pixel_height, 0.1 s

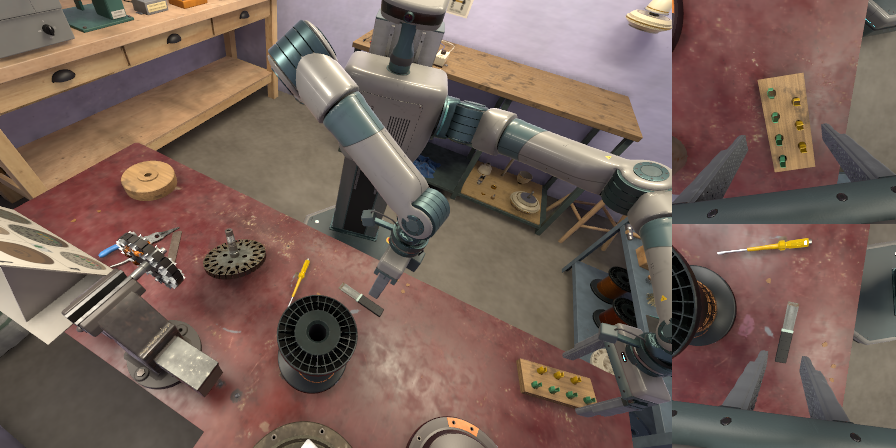R 185 626 370, -5 100 4, 51 -1 86, 47. L 623 672 182, -1 100 1, 25 0 97, 107. Base. Camera 747, 10 75 65, 99 -13 0

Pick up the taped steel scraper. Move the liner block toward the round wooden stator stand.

R384294092498510500500 L576382071499499500500 B500500500
